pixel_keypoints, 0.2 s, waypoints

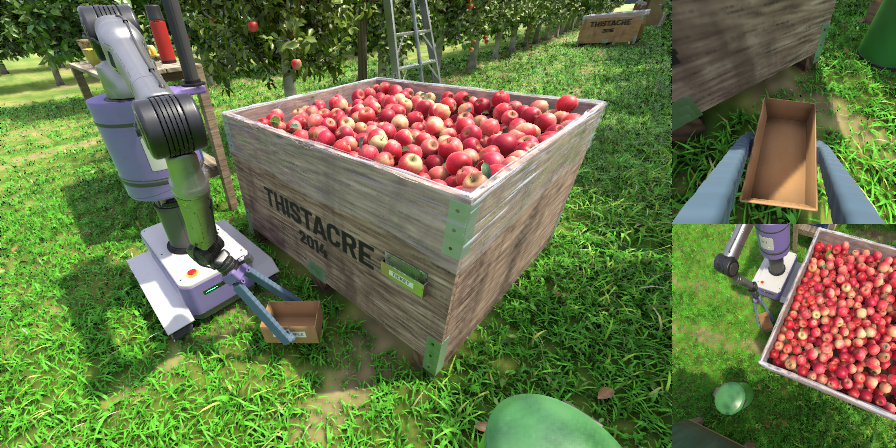R -161 355 1160, 61 68 40, -9 57 -82, 128. Camera 1048, -5 -83 -55

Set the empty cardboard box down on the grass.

R434626521459632517453677526
